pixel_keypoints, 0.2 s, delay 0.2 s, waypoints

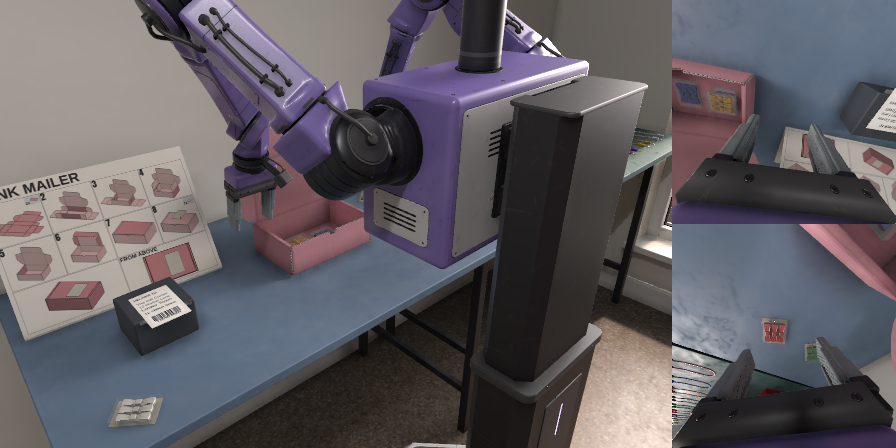R 136 -119 1384, 14 70 70, -98 1 19, 86. L -175 -13 1082, -8 82 57, -76 32 -56, 67. Base. Camera 650, -3 -89 -46

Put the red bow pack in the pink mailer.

R559403546581457538544450550 L415414501 B501500500
